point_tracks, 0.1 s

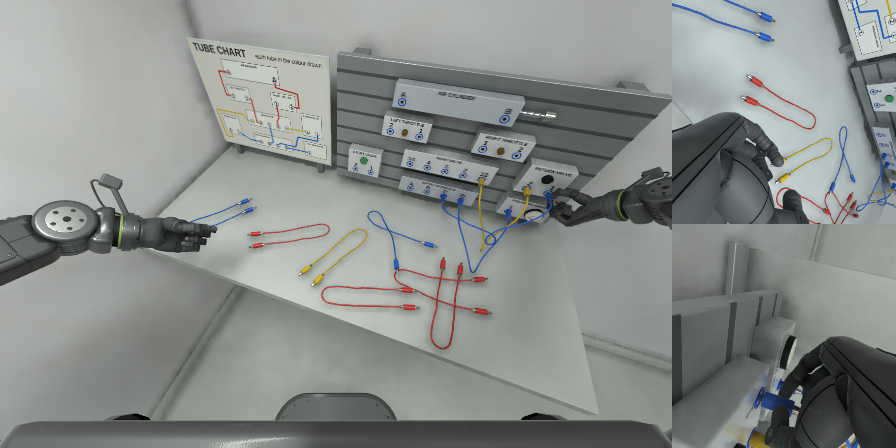R 532 -65 641, -59 -47 66, 24 67 70, 3, tips 14 28 90, 15 49 92, 5 38 52, -9 36 47, -18 35 43. L -238 10 497, 100 3 9, 9 -9 -99, 14, tips 14 -21 90, 14 -59 92, 5 -36 63, -8 -33 56, -18 -32 50. Base. Head 0 52. Camera 613, 0 -62 -78
0: (608.2, 219.3, 0.562)
1: (548.0, 194.0, 0.633)
2: (545.0, 200.7, 0.649)
3: (0.014, 0.028, 0.090)
4: (0.015, 0.049, 0.092)
5: (0.005, 0.038, 0.052)
6: (-0.009, 0.036, 0.047)
7: (-0.018, 0.035, 0.043)
10: (148.0, 226.0, 0.487)
11: (209.7, 227.3, 0.480)
12: (216.4, 228.7, 0.514)
13: (0.014, -0.021, 0.090)
14: (0.014, -0.059, 0.092)
15: (0.005, -0.036, 0.063)
16: (-0.008, -0.033, 0.056)
17: (-0.018, -0.032, 0.050)
base: (0.000, 0.000, 0.000)
head: (-0.001, 0.900)

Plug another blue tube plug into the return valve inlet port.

0: (606.5, 216.3, 0.567)
1: (546.9, 191.7, 0.639)
2: (544.3, 197.7, 0.653)
3: (0.017, 0.048, 0.078)
4: (0.020, 0.029, 0.078)
10: (148.5, 225.8, 0.487)
11: (210.0, 227.1, 0.481)
12: (216.7, 228.5, 0.515)
15: (0.005, -0.036, 0.062)
base: (0.000, 0.000, 0.001)
head: (-0.002, 0.897)
